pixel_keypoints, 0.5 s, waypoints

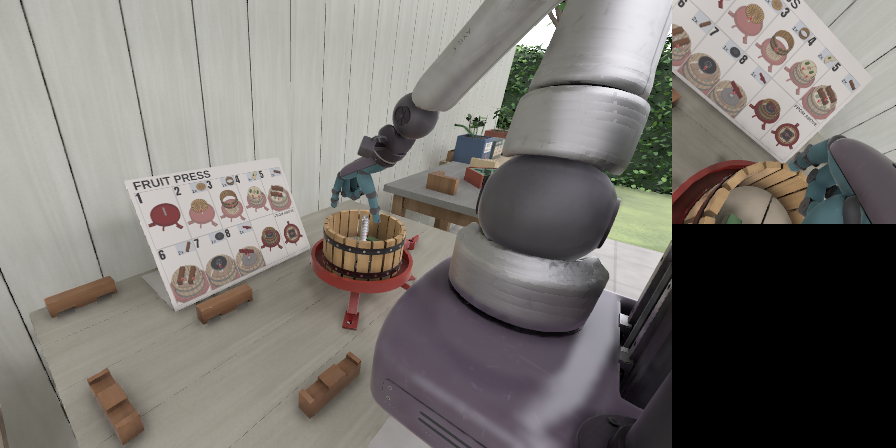R 40 -31 678, 0 88 47, -76 -30 57, 71, tips 15 -12 123, 15 105 124, 6 44 76, -10 40 69, -22 38 61. Base. Camera 1233, 6 -91 -41

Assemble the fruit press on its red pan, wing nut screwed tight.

R503407455513495477490484440t500524502i500474502m500500498r500500497l501501498 B500500500
